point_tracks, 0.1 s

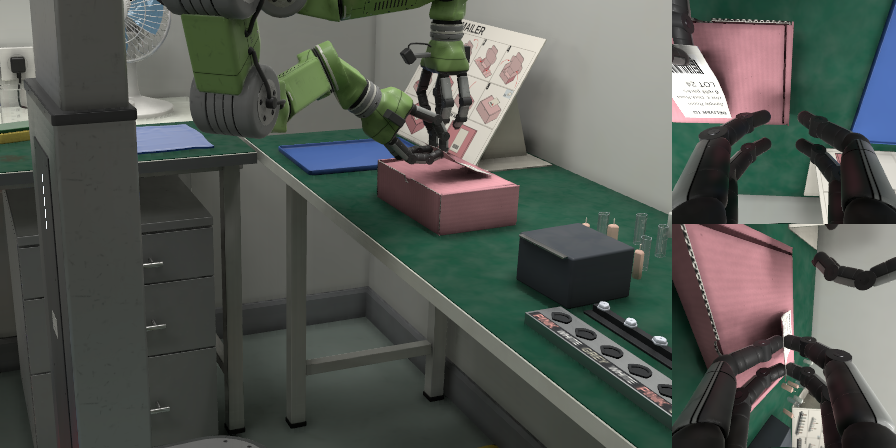R 169 -130 1643, 76 45 47, 54 -84 -7, 0, tips 18 -7 144, 18 6 145, -18 8 145, -18 -5 144. L 197 -194 1778, -2 94 33, -41 -30 86, 29, tips 19 23 147, 18 -23 147, -18 -23 147, -18 22 147. Base. Camera 1281, 2 -95 -32
0: (382.2, 111.6, 1.587)
1: (430.2, 152.1, 1.644)
2: (436.6, 142.2, 1.642)
3: (0.018, -0.007, 0.144)
4: (0.018, 0.006, 0.145)
5: (-0.018, 0.008, 0.145)
6: (-0.018, -0.005, 0.144)
10: (444.4, 53.9, 1.738)
11: (434.4, 115.9, 1.799)
12: (447.7, 121.5, 1.756)
13: (0.019, 0.023, 0.147)
14: (0.018, -0.023, 0.147)
15: (-0.018, -0.023, 0.147)
16: (-0.018, 0.022, 0.147)
base: (0.000, 0.000, 0.000)

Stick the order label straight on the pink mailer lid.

0: (378.3, 119.6, 1.588)
1: (426.4, 159.8, 1.645)
2: (432.8, 150.0, 1.644)
3: (0.018, -0.003, 0.142)
4: (0.018, 0.003, 0.144)
5: (-0.019, 0.001, 0.142)
6: (-0.019, 0.003, 0.140)
10: (444.4, 54.0, 1.738)
11: (434.4, 116.0, 1.799)
12: (447.7, 121.6, 1.756)
13: (0.019, 0.022, 0.147)
16: (-0.018, 0.023, 0.146)
